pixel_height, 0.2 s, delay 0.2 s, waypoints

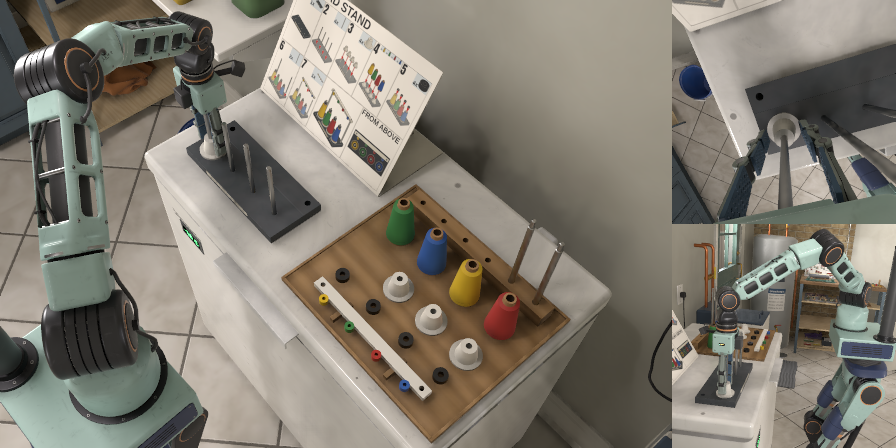R -272 1146 1036, 0 100 -1, 63 -1 -78, 53. Base. Camera 1209, 0 82 58, 100 1 0

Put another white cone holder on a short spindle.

R210134069500499500503 B500500500
